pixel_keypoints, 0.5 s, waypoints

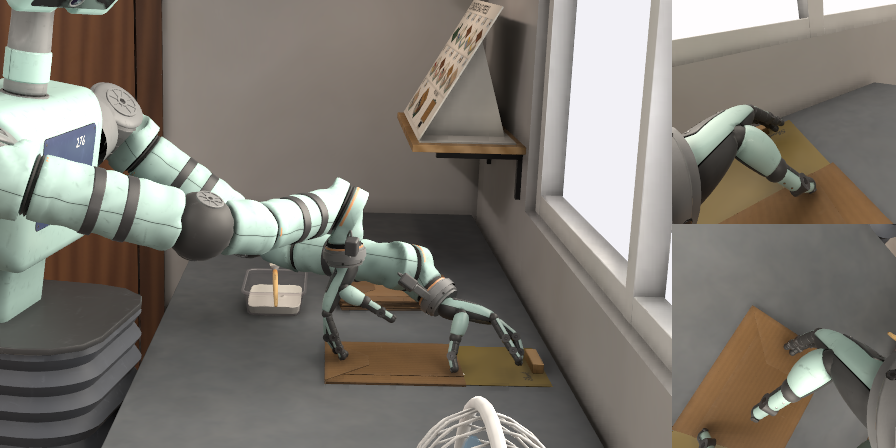R 45 171 1707, 63 78 2, -74 59 32, 81, tips 13 -11 103, 18 89 104, 3 90 105. L 226 209 1679, 12 91 -39, -98 16 7, 81, tips 14 8 103, 18 -89 104, 3 -90 105. Base. Camera 606, 3 -97 -23

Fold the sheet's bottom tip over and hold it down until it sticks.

R479577500553640500504694500t500500500i500500500m500512497 L634597500614714500680699500t496498500i500500500m500500500 B500500500
